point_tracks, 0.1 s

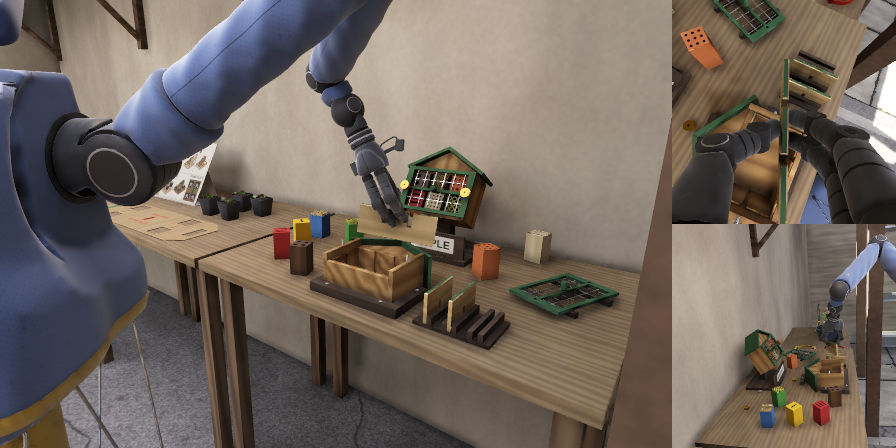R 141 -21 1018, 44 90 5, -33 22 -92, 3, tips 0 -13 176, 15 12 178, -15 12 178. Base. Camera 480, -1 -96 -28
0: (373.8, 166.6, 1.011)
1: (397.2, 213.0, 1.028)
2: (395.2, 214.9, 1.007)
3: (0.000, -0.013, 0.176)
4: (0.015, 0.012, 0.178)
5: (-0.015, 0.012, 0.178)
base: (0.000, 0.000, 0.000)

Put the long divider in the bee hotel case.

0: (367.2, 165.9, 1.032)
1: (390.8, 211.6, 1.041)
2: (388.1, 213.2, 1.023)
3: (0.000, 0.000, 0.170)
4: (0.015, 0.002, 0.174)
5: (-0.015, 0.002, 0.174)
